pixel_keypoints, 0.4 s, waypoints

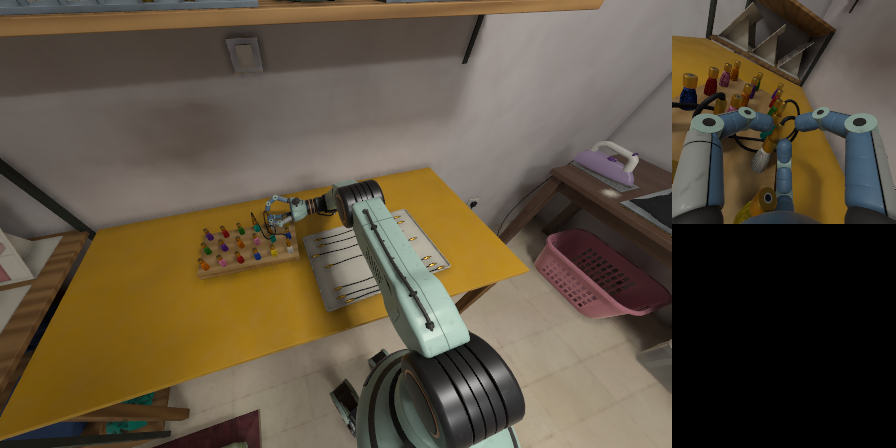R -259 -34 843, -97 20 -15, -25 -70 67, 27, tips 0 -21 133, 19 11 133, -18 11 133. Base. Head -34 49. Camera 713, 0 -66 -75

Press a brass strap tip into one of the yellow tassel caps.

R463464467431479470430469462t500500500i500500500m500500500 B500500500 E500500
